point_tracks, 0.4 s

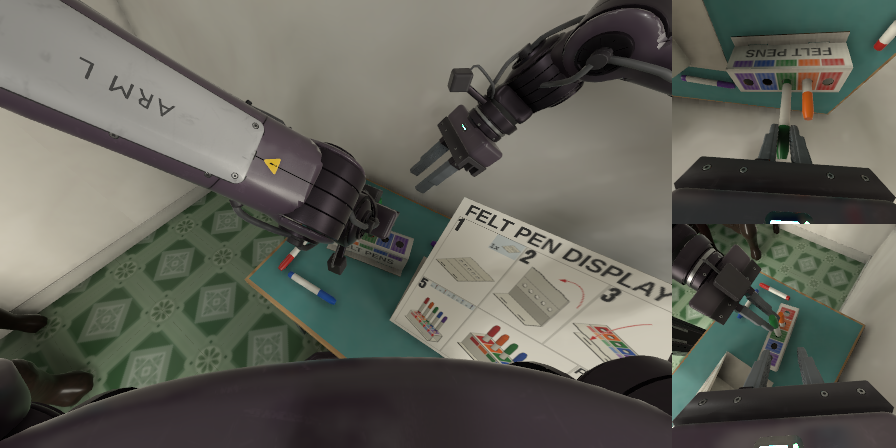R 162 -89 440, -53 50 68, -2 -81 59, 38. L 80 -27 479, 37 -7 93, -85 -42 31, 16. Base. Camera 535, 0 -59 -81
0: (480.2, 127.0, 0.359)
1: (423.4, 187.3, 0.423)
2: (416.4, 166.5, 0.457)
10: (357.2, 211.1, 0.368)
11: (365.9, 206.5, 0.484)
12: (381.4, 213.4, 0.473)
base: (0.000, 0.000, 0.000)

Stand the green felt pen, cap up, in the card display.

10: (357.0, 212.5, 0.371)
11: (369.0, 209.0, 0.485)
12: (377.6, 212.9, 0.479)
